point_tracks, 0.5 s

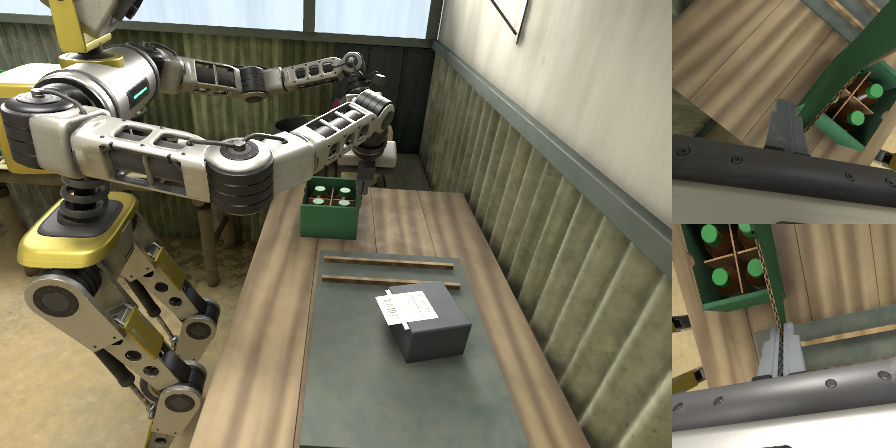R 57 -78 909, -3 57 82, 100 6 0, 2. L 92 -230 1147, 21 98 -2, -90 19 -40, 0. Base. Camera 581, 5 -85 -52
0: (366.6, 147.2, 0.810)
1: (356.2, 186.7, 0.909)
2: (366.4, 187.2, 0.909)
10: (359.1, 95.9, 1.150)
11: (365.5, 139.0, 1.143)
12: (371.8, 138.2, 1.151)
base: (0.000, 0.000, 0.000)

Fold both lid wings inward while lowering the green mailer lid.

0: (353.6, 145.7, 0.813)
1: (349.6, 185.3, 0.912)
2: (358.8, 186.7, 0.909)
10: (355.6, 95.6, 1.151)
11: (361.9, 138.7, 1.144)
12: (368.3, 137.9, 1.152)
